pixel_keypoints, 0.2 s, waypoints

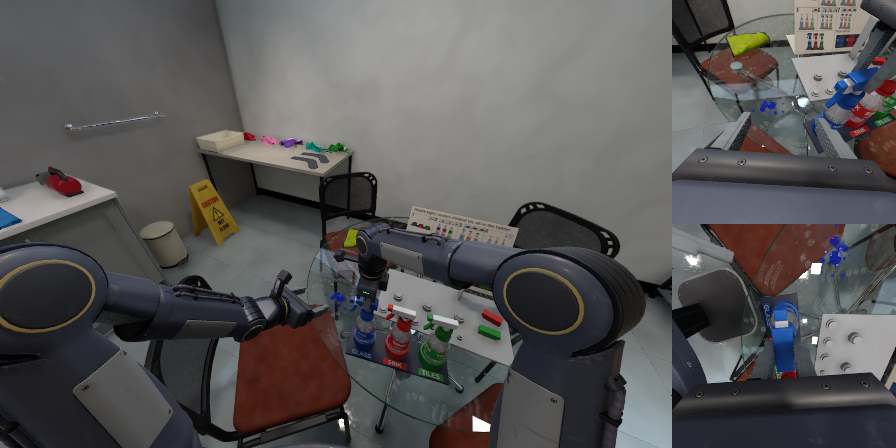R 90 219 634, 1 82 57, 32 -55 77, 23. L -68 219 653, 55 10 83, 75 38 -54, 86. Base. Camera 758, 0 -82 -57

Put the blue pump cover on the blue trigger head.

R534573507530620521531611493 L445624500489626500464596500 B500500500
